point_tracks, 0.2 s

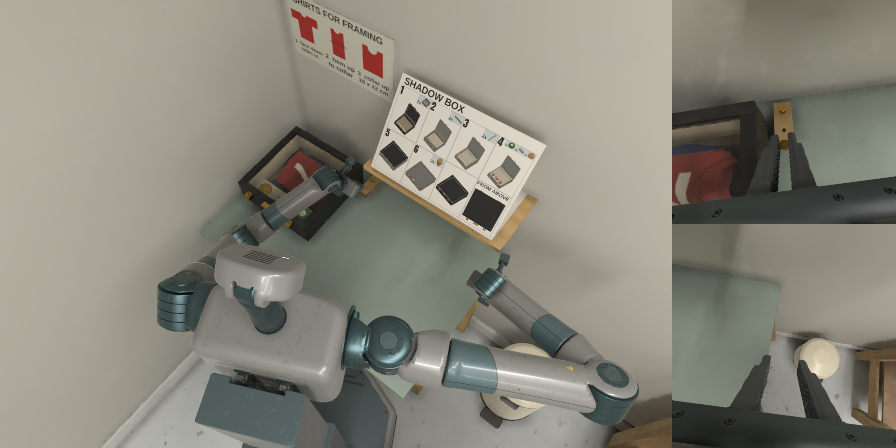R 465 212 1454, 30 22 93, 78 50 -37, 42. L 82 -139 1771, 43 1 90, 77 52 -37, 13. Base. Camera 1565, -9 -49 -87
0: (490.5, 289.9, 1.343)
1: (481.3, 288.0, 1.466)
2: (499.9, 299.5, 1.443)
10: (343.9, 182.2, 1.662)
11: (361.1, 187.2, 1.765)
12: (353.9, 182.7, 1.777)
base: (0.000, 0.000, 0.000)

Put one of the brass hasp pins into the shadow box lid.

0: (490.6, 289.9, 1.343)
1: (481.3, 288.0, 1.466)
2: (500.0, 299.5, 1.443)
10: (335.6, 188.0, 1.634)
11: (352.1, 192.0, 1.739)
12: (347.8, 189.2, 1.746)
